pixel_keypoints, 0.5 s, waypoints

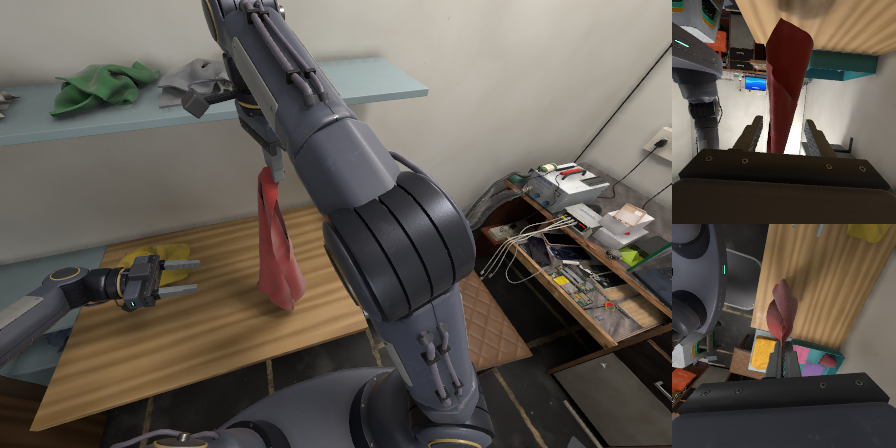R -110 -94 453, -1 66 75, -61 -60 52, 2. L -345 125 592, 93 -4 36, -28 -70 65, 59. Base. Camera 1573, 0 -68 -73

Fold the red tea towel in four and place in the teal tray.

R422323470443422493436418481 L297585500
